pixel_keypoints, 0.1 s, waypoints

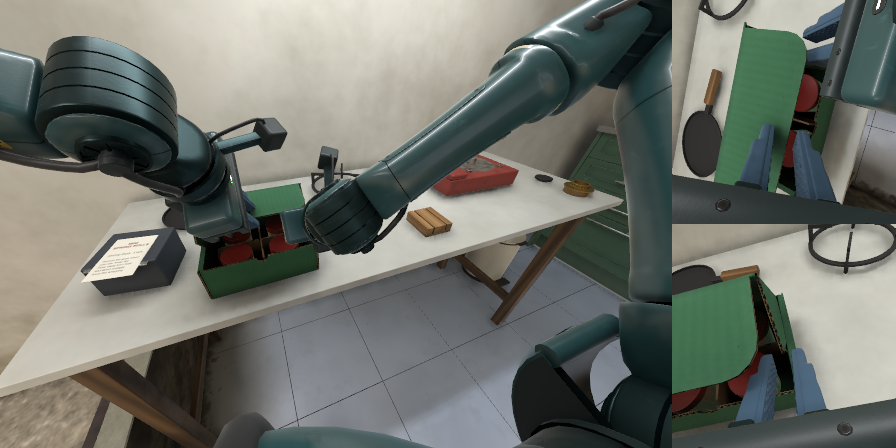R -50 -3 427, -28 2 96, 94 -19 28, 16. L -136 -15 346, 3 28 96, 29 92 -27, 20. Base. Head -19 36. Camera 373, 0 -81 -58

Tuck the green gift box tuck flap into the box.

R495493503470497502488492502 L365430499414500500411470497 B500500500 E503500
